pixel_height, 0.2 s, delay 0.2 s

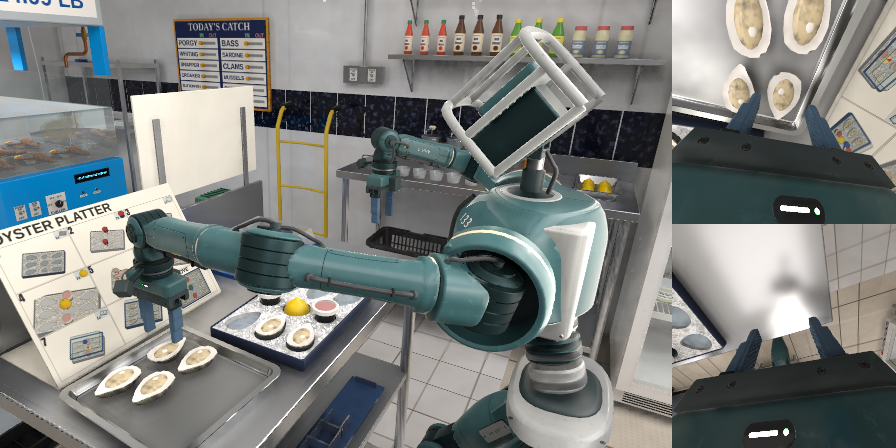R 136 423 1230, 1 100 -1, 56 0 83, 67. L -323 506 774, 0 100 0, -87 0 48, 63. Base. Camera 576, 1 34 94, 100 -2 0

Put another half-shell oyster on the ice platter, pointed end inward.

R381214153 L164343038500500500499 B500500500
